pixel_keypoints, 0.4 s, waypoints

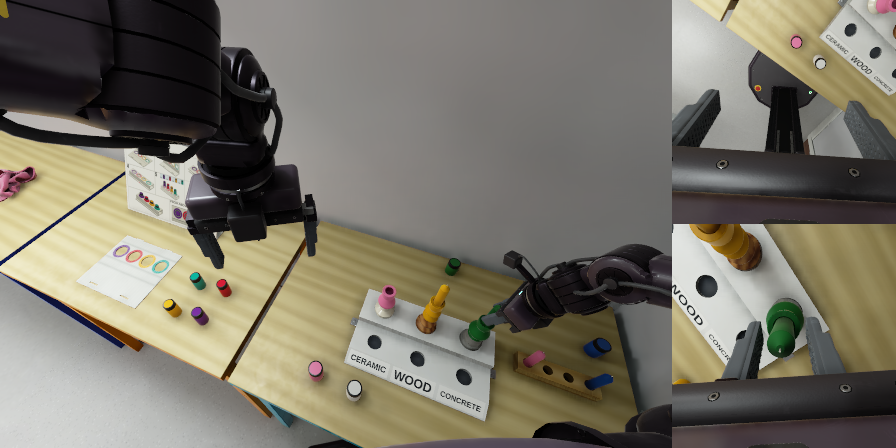R 355 201 658, -19 46 87, 78 -47 42, 37. L -94 36 388, 0 66 75, 99 -12 11, 110. Base. Camera 1651, 0 -66 -75

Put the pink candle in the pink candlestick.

R704613478653644482667620482 L406436496476531497377550498
